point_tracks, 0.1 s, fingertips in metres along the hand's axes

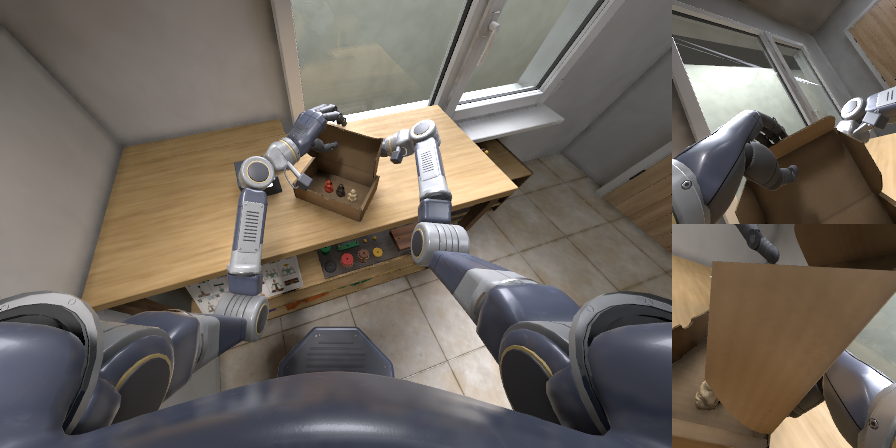R 57 -185 741, -40 50 77, -79 -62 0, 72, tips 15 3 125, 21 90 126, 4 90 126, -13 91 121, -27 93 108. L 4 -230 571, 61 -20 77, -30 84 46, 39, tips 15 -20 124, 21 -74 125, 4 -74 125, -13 -75 121, -27 -77 109. Base. Head 0 58. Camera 1377, 0 -53 -85
0: (371.3, 138.3, 0.650)
1: (363.2, 175.7, 0.742)
2: (341.3, 158.5, 0.741)
3 thumb: (0.015, 0.003, 0.125)
4 index: (0.021, 0.090, 0.126)
5 middle: (0.004, 0.090, 0.126)
6 ring: (-0.013, 0.091, 0.121)
7 little: (-0.027, 0.093, 0.108)
10: (302.4, 126.4, 0.480)
11: (333.0, 144.3, 0.585)
12: (340.1, 120.5, 0.558)
13 thumb: (0.015, -0.020, 0.124)
14 index: (0.021, -0.074, 0.125)
15 middle: (0.004, -0.074, 0.125)
16 ring: (-0.013, -0.075, 0.121)
17 little: (-0.027, -0.077, 0.109)
base: (0.000, 0.000, 0.000)
head: (0.001, 1.012)

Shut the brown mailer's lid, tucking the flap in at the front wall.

0: (371.3, 138.3, 0.649)
1: (363.3, 175.8, 0.741)
2: (341.3, 158.4, 0.741)
7 little: (-0.027, 0.092, 0.108)
10: (305.6, 123.2, 0.465)
11: (332.7, 143.4, 0.576)
12: (340.2, 119.3, 0.552)
13 thumb: (0.015, -0.019, 0.124)
16 ring: (-0.013, -0.074, 0.122)
17 little: (-0.027, -0.076, 0.109)
head: (-0.002, 1.010)
